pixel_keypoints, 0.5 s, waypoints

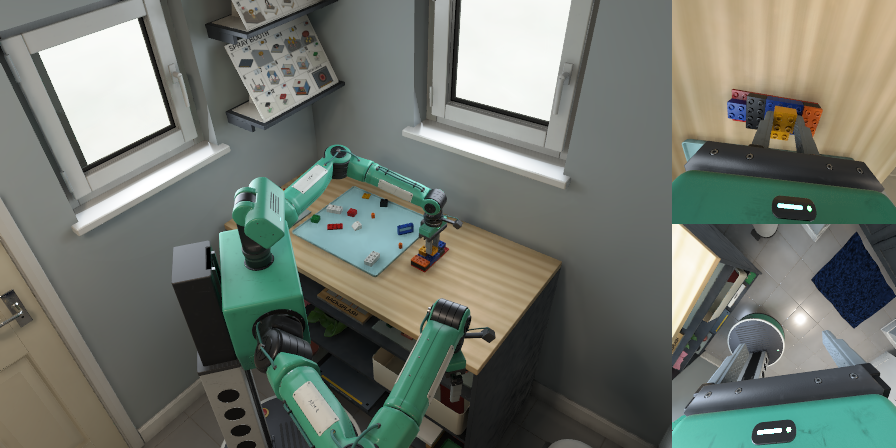R 264 366 1283, 8 78 62, 20 60 -78, 110. L 353 87 1949, 8 78 62, -68 50 -54, 30. Base. Camera 1374, -8 -78 -62

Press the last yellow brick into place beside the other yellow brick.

R610677500 L596501506592542507597535503 B500500500
